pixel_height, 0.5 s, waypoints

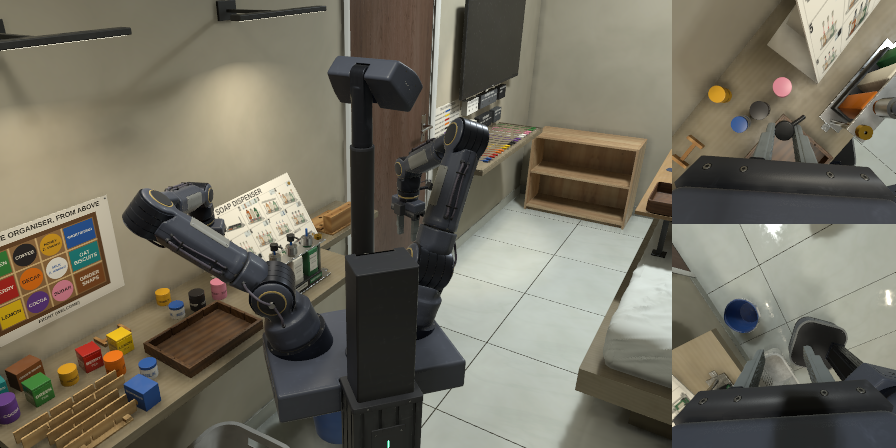R 209 784 1645, 0 100 -1, 56 -1 -83, 55. L -397 780 1525, 0 96 27, 100 1 0, 24. Base. Camera 982, -1 41 91, 100 2 0

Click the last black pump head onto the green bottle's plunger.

R406233198 L253231234500566499476 B500500500
